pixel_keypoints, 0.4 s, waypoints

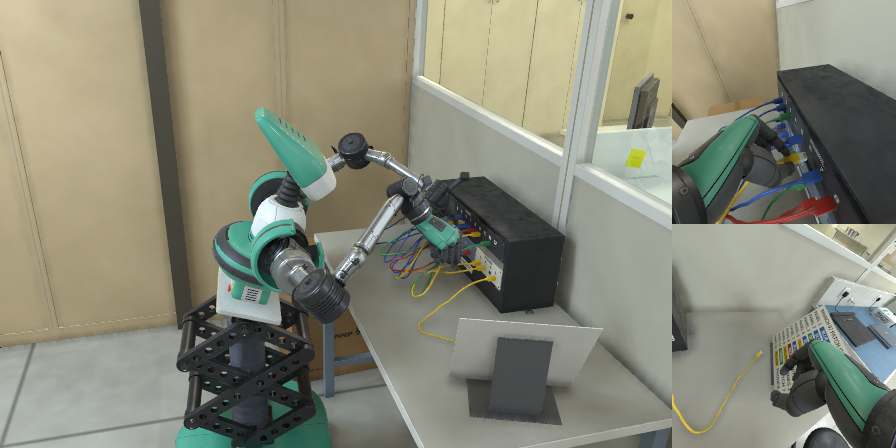R 274 93 1570, 10 82 56, 85 22 -48, 15, tips 15 26 125, 15 68 126, 6 44 74, -10 40 66, -21 39 60. L 383 -14 2041, 53 68 51, 27 43 -86, 2, tips 14 -34 124, 16 -57 126, 7 -45 63, -10 -43 56, -22 -42 51. Base. Camera 1776, 0 -91 -41

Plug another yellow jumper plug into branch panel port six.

R608495500602553499613556501t500500500i500500500m500500500r500500500l500500500 L603452501619492503618490499t504476491i505525488m500500500r500501500l501500501 B500500500
